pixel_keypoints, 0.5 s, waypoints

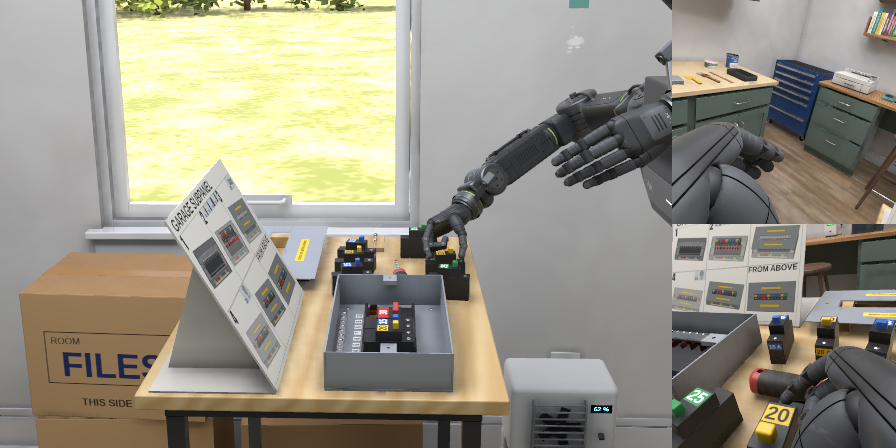R 212 57 1823, 1 85 -53, -100 1 1, 33, tips 13 8 104, 13 71 105, 5 36 62, -9 34 56, -18 32 50. L 292 -79 1133, -67 45 60, 59 -17 79, 81, tips 13 10 103, 18 -89 104, 3 -89 105, -11 -90 102, -24 -88 86. Base. Camera 619, -1 -96 -27

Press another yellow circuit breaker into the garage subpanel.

R603468500618544500597545500t500511500i500489500m500500499l500500500 L825324500 B500500500
